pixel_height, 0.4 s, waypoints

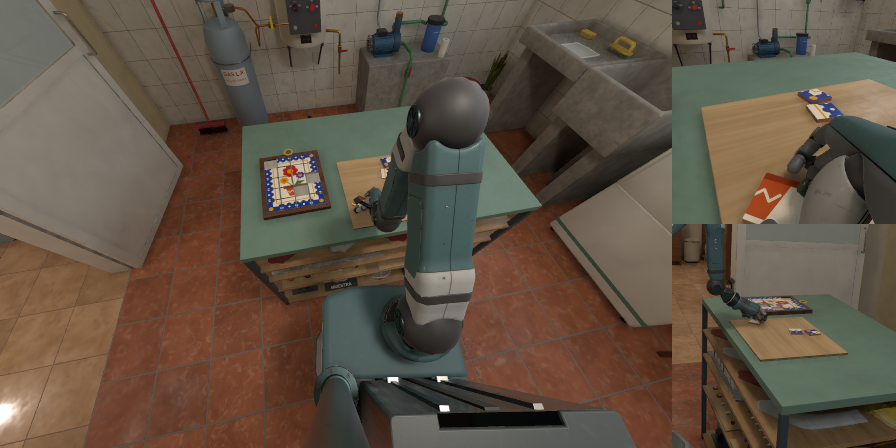R 94 699 505, -51 78 35, 56 0 83, 32, tips 16 14 109, 16 79 110, 6 44 74. Base. Camera 723, 0 87 50, 100 0 0

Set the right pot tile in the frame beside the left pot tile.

R359202012499499498499t500500500i500500500m500500500 B500500500
